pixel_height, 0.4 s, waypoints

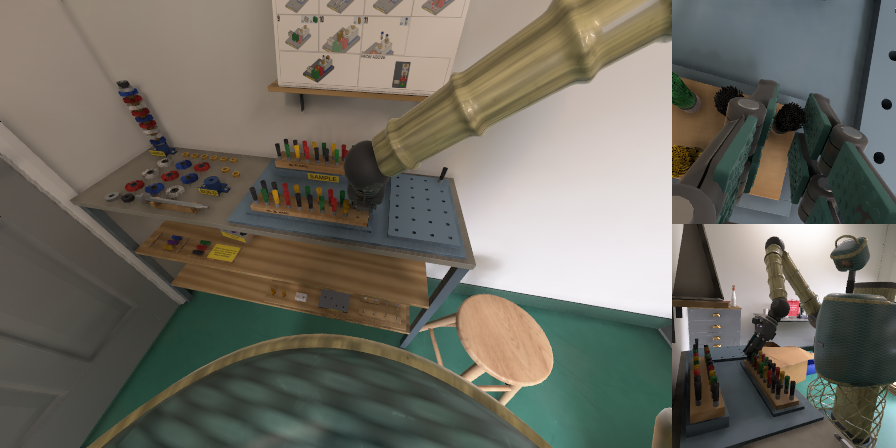R 83 414 472, 11 83 54, 98 0 -21, 20. Base. Camera 486, 0 73 68, 100 0 0

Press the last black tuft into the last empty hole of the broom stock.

R366195092500500500501 B500500500
